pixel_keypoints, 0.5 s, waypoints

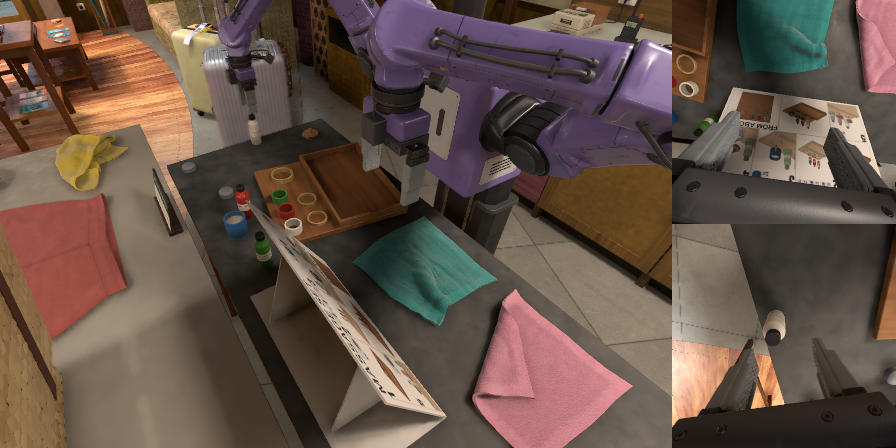R -279 -381 1193, 3 74 67, 49 58 -65, 61. L 85 -72 590, 2 73 68, 49 59 -65, 94. Base. Camera 673, -2 -73 -68

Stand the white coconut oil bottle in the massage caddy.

R410297550412341547421356549 L559323499 B500500500
